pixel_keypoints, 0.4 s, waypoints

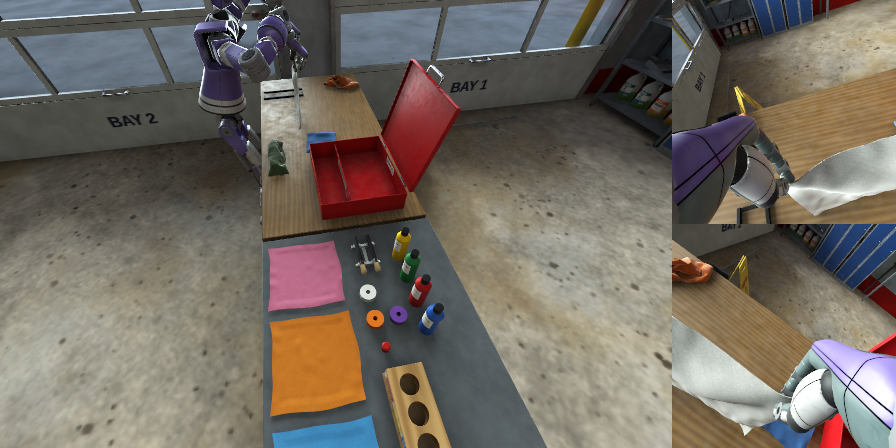R -191 -752 1366, -24 66 71, 95 2 30, 0, tips 16 42 123, 17 54 124, 7 45 63, -10 44 55. L -240 -960 1542, -14 85 51, -92 8 -38, 0, tips 10 -46 121, 20 -50 124, 6 -45 63, -10 -43 56. Base. Camera 1734, -2 -64 -76

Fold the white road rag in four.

R466236514460276513464277513t501515494i503485493m500500500r500499500 L459208513456246512460246512t507489496i500512494m500500500r500501501 B500500500
